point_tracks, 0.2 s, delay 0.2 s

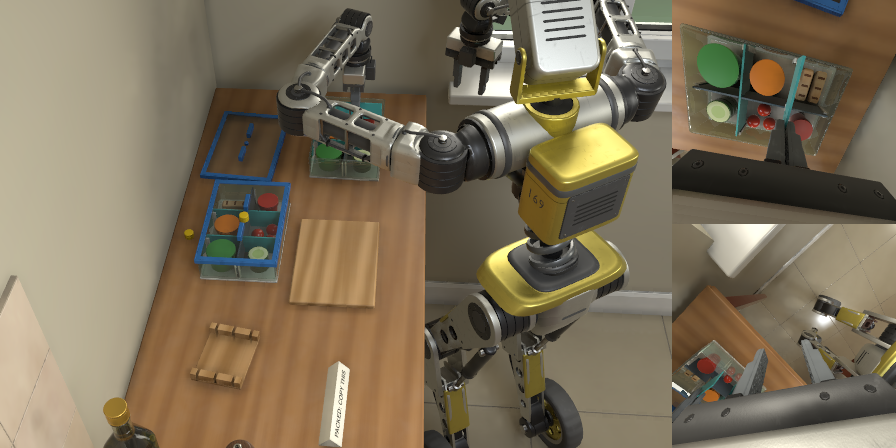R 297 -309 1867, 2 69 72, 86 35 -36, 48. L 45 -279 1940, 2 69 72, 10 -72 69, 2. Base. Camera 1305, -2 -69 -72
0: (474.1, 37.7, 1.781)
1: (454.7, 79.3, 1.879)
2: (482.9, 88.2, 1.855)
10: (354.4, 58.6, 1.853)
11: (355.0, 99.2, 1.947)
12: (354.2, 105.0, 1.932)
base: (0.000, 0.000, 0.000)

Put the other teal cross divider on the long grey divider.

0: (474.0, 37.8, 1.781)
1: (454.6, 79.3, 1.880)
2: (482.8, 88.3, 1.855)
10: (354.3, 62.4, 1.860)
11: (354.9, 102.8, 1.954)
12: (354.1, 108.2, 1.940)
